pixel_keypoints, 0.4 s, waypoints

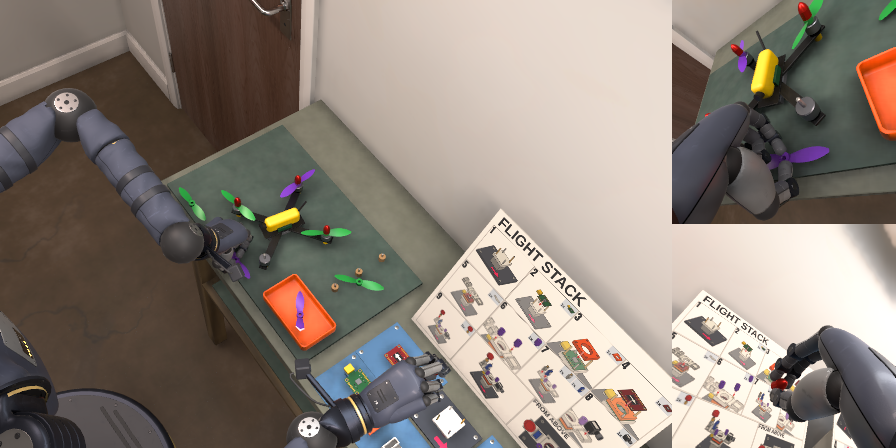R 153 232 1098, 71 1 71, 54 -64 -54, 5, tips 14 36 124, 24 56 125, 6 56 125, -10 43 56, -22 42 51. L -203 73 1410, -6 54 84, -57 67 -47, 1, tips 18 -35 106, 18 -58 108, 7 -44 69, -10 -41 61, -21 -40 55. Camera 1246, 6 -54 -84

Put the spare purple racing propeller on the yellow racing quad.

R546736500592723499600713501t501507498i498497499m500497499r500500500l501499501 L394495485396547487400539485t501492496i502509496m500500497r500500497l500499497
